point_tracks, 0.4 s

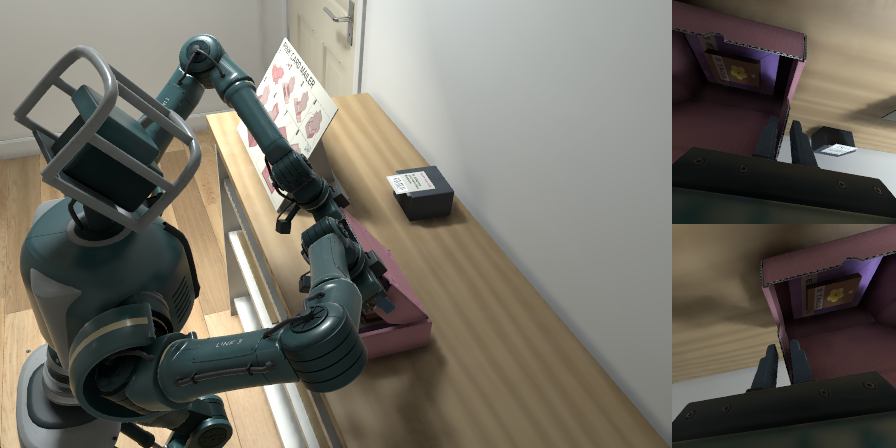R 88 140 1196, 51 55 67, -32 -60 73, 18. L 28 20 1344, 51 55 66, -29 -61 74, 18. Base. Camera 989, 4 -78 -62
0: (350.9, 266.9, 1.116)
1: (387.6, 307.5, 1.182)
2: (379.7, 293.0, 1.210)
10: (317.2, 199.1, 1.266)
11: (345.8, 227.3, 1.359)
12: (351.5, 239.0, 1.330)
base: (0.000, 0.000, 0.000)

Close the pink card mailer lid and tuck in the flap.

0: (339.3, 266.5, 1.081)
1: (379.4, 305.9, 1.149)
2: (369.2, 287.9, 1.181)
10: (303.0, 188.0, 1.256)
11: (333.8, 216.1, 1.350)
12: (340.3, 229.4, 1.316)
